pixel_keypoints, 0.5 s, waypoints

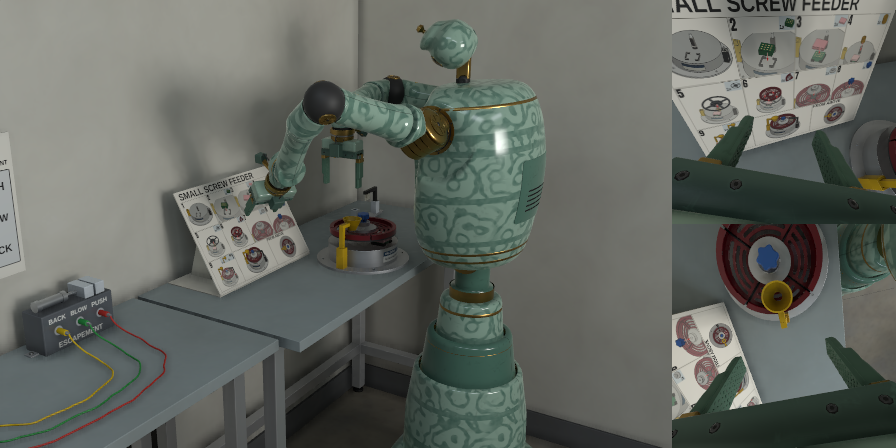R 18 -120 2170, 0 96 30, 85 16 -51, 95. L -201 -41 2076, -38 47 80, 86 -14 49, 70. Base. Camera 784, 0 -96 -29

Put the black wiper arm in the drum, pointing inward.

R505348494488407494523415494 L438416493 B500500500
